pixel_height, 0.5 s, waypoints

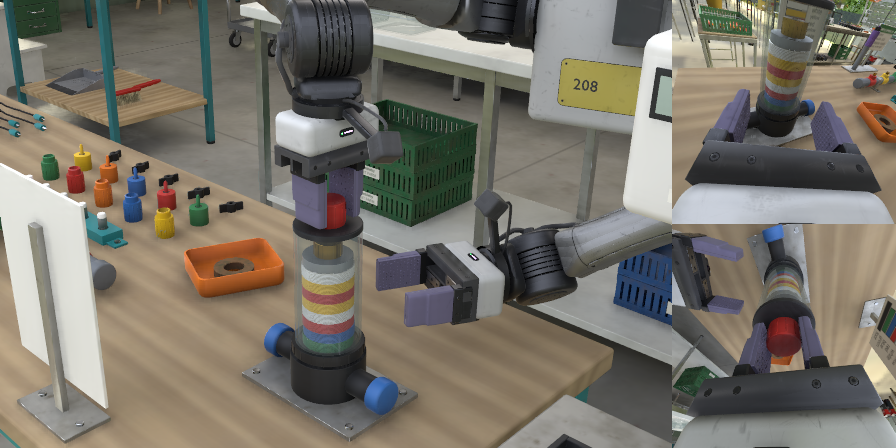R -8 362 841, 0 100 0, -74 0 -67, 35. L 72 474 868, -95 0 -33, -33 0 95, 74. Base. Camera 582, 0 41 91, 100 0 0

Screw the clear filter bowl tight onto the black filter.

R327205221500500500515 L400289108500500500500 B500500500
